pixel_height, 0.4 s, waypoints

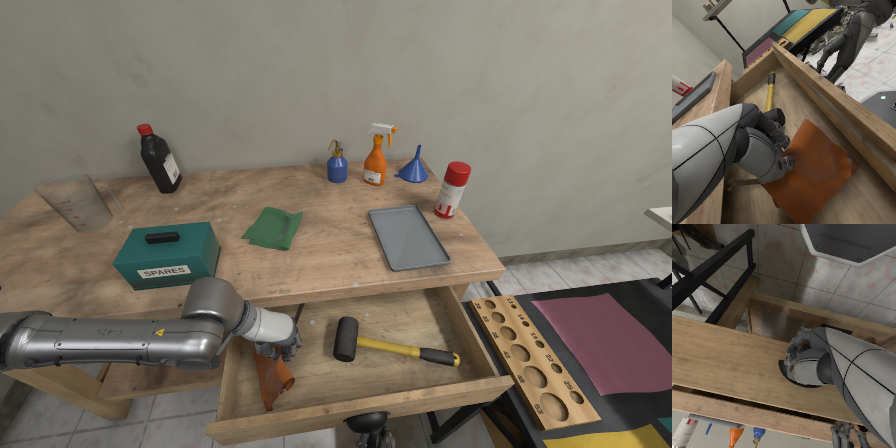R 110 662 133, 23 -20 95, -20 95 24, 0, tips 28 90 107, 25 101 115, 5 91 120, -14 85 114. L -128 638 258, -7 100 -2, -98 -7 -16, 2, tips 17 -43 133, 25 -61 135, 7 -61 134, -11 -47 60. Base. Head -8 42. Camera 735, 0 67 74, 100 0 0

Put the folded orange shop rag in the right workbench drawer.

R390426074498497501500t500501499i499494500m501499499r501489495 L290356074501497499498t501487495i498507498m499507497r500501500 B500500500
